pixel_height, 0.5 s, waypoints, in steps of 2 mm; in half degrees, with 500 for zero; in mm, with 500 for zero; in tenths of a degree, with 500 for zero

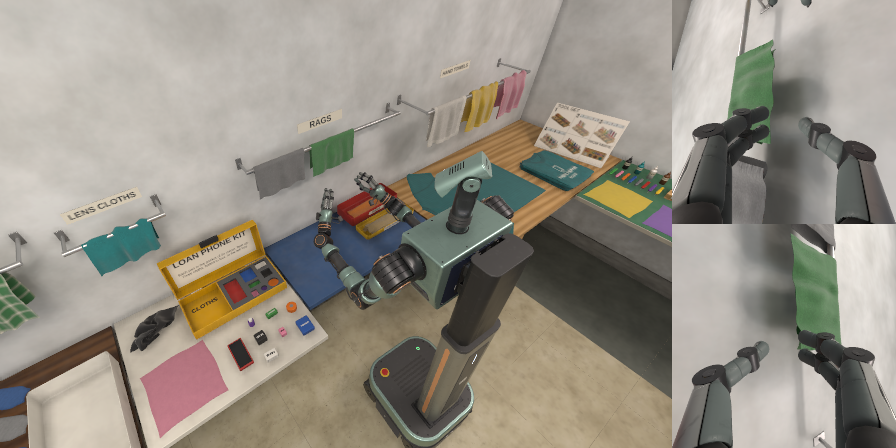R 83 987 1365, -78 -51 36, 33 -83 -45, 32, tips 0 -25 146, 12 24 146, -12 24 147. L -73 988 1252, 7 -46 89, -33 83 45, 32, tips 0 25 145, 12 -24 146, -12 -24 146. Base. Camera 2072, -2 69 73, 100 3 0

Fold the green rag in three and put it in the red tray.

R350162576509499507501t500499500i500501500 L318177572508499507501t500500500i500500500m500499500 B500500500
